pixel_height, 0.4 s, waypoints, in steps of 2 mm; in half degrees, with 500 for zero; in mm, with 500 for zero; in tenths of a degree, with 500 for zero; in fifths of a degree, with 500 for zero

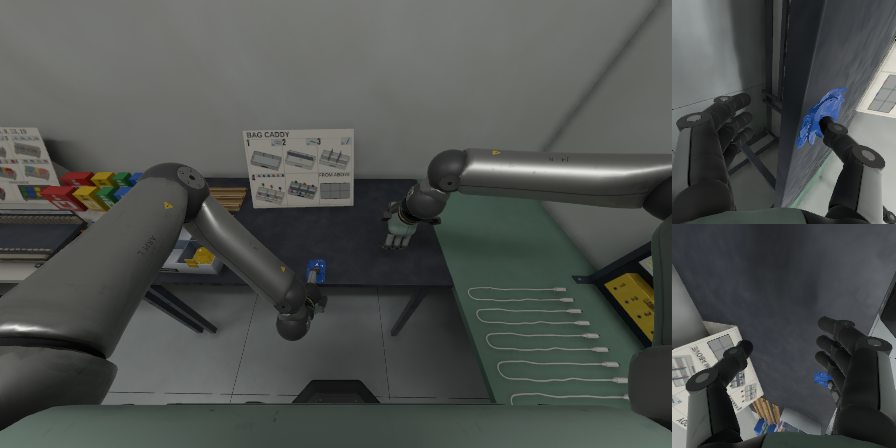R 162 526 438, -10 90 42, 0 42 -91, 75, tips 0 -47 145, 23 46 147, 0 46 147, -23 46 147. L -63 691 331, 15 69 71, 1 -72 70, 78, tips 0 50 145, 23 -45 147, 0 -45 147, -23 -45 147. Base. Head 0 49. Camera 1430, 0 75 66, 100 0 0

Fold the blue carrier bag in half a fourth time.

R388228452500500500501t500500500i500501500m500501500r500501500 L315285369499500500485t500495500i500500500m500500500r500500500 B500500500
